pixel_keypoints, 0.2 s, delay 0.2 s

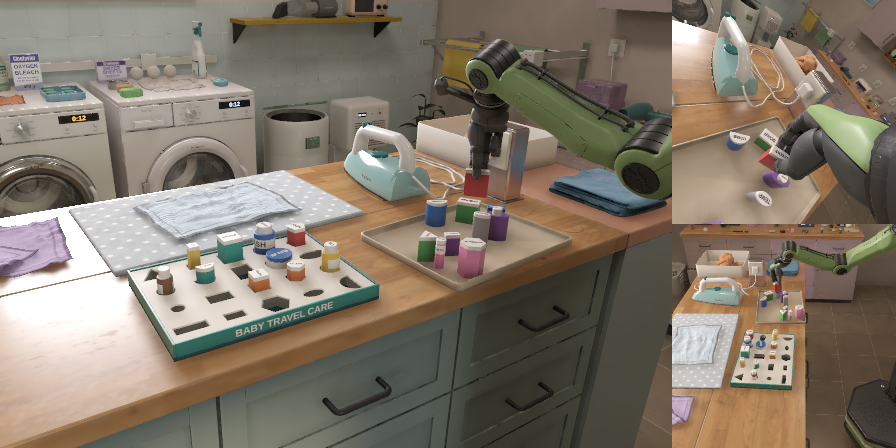R 267 -101 1101, -3 95 31, 32 -29 90, 10, tips 15 35 124, 24 59 125, 6 60 125, -10 42 56. Base. Camera 467, 2 -92 -39

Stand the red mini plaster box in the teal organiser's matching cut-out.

R637329469631429473630426466t501511497i499495499m500495498r500500500 B500500500
